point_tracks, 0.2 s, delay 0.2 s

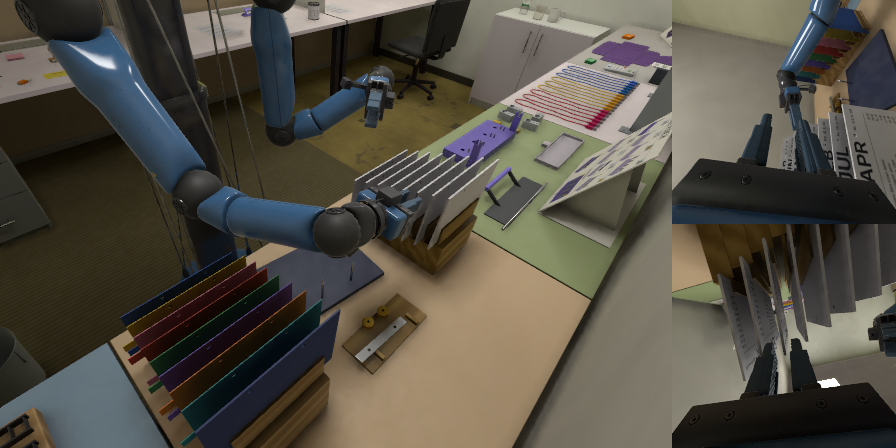R 146 -46 716, 65 -27 71, -71 -55 44, 20. L 85 -258 844, -18 66 -72, -5 73 68, 32. Base. Camera 656, 5 -73 -68
0: (373.5, 215.1, 0.630)
1: (416.0, 205.3, 0.707)
2: (400.0, 194.9, 0.724)
10: (376.2, 93.9, 0.931)
11: (369.8, 124.3, 0.862)
12: (372.4, 103.8, 0.827)
base: (0.000, 0.000, 0.000)

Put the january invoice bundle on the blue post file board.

0: (388.6, 208.8, 0.665)
1: (427.4, 200.1, 0.741)
2: (411.9, 190.3, 0.759)
10: (376.2, 93.9, 0.932)
11: (369.8, 124.3, 0.862)
12: (372.5, 103.8, 0.827)
